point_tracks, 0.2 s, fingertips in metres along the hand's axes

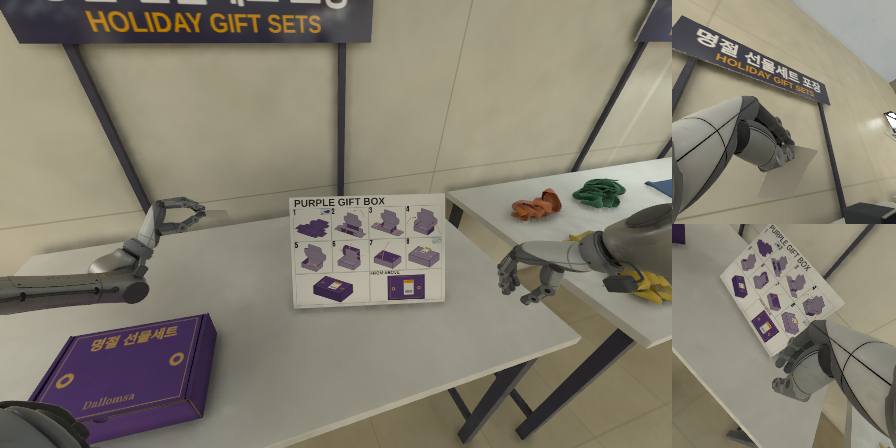R 365 138 531, 0 82 57, -54 -48 69, 16, tips 16 34 134, 25 66 135, 6 67 135, -11 67 132. L -370 -34 712, 73 -22 65, 14 97 17, 0, tips 17 -43 134, 25 -57 135, 6 -54 135, -11 -55 131. Base. Head 23 34. Camera 1403, 0 -82 -57
0: (543.6, 245.5, 0.462)
1: (526.0, 297.7, 0.518)
2: (507.7, 285.8, 0.543)
3 thumb: (0.016, 0.034, 0.134)
4 index: (0.025, 0.066, 0.135)
5 middle: (0.006, 0.067, 0.135)
6 ring: (-0.011, 0.067, 0.132)
10: (144.9, 219.8, 0.634)
11: (198.9, 214.0, 0.714)
12: (197.2, 206.7, 0.711)
13 thumb: (0.017, -0.043, 0.134)
14 index: (0.025, -0.057, 0.135)
15 middle: (0.006, -0.054, 0.135)
16 ring: (-0.011, -0.055, 0.131)
base: (0.000, 0.000, 0.000)
head: (0.401, 0.600)

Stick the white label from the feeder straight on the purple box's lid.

0: (543.1, 245.4, 0.462)
1: (525.8, 297.6, 0.518)
2: (507.3, 285.6, 0.544)
10: (144.7, 219.9, 0.635)
11: (198.7, 214.0, 0.714)
12: (197.0, 206.8, 0.711)
13 thumb: (0.013, -0.049, 0.132)
14 index: (0.024, -0.055, 0.135)
15 middle: (0.006, -0.053, 0.134)
base: (-0.041, 0.027, 0.078)
